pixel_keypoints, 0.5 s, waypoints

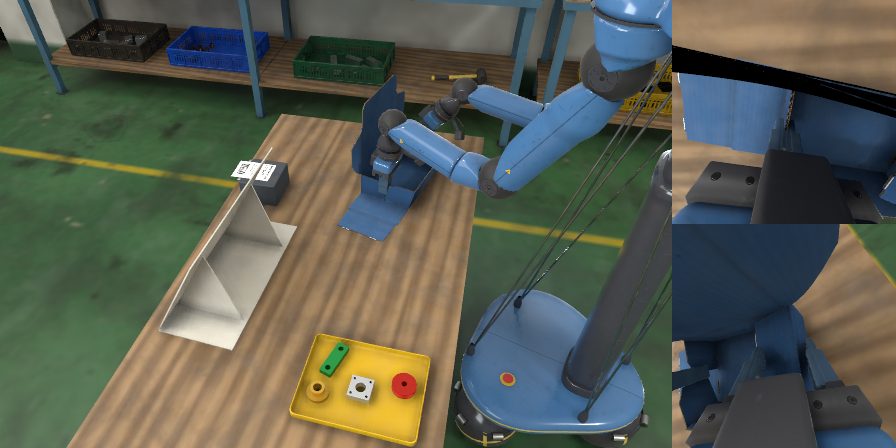R 238 -257 1647, -57 54 63, 50 -38 78, 57. L 140 -102 1534, -3 70 71, 48 -61 62, 3. Base. Camera 1027, -4 -73 -69

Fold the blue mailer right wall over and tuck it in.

R597358501569398518578381507 L551400504549446501546451505 B500500499
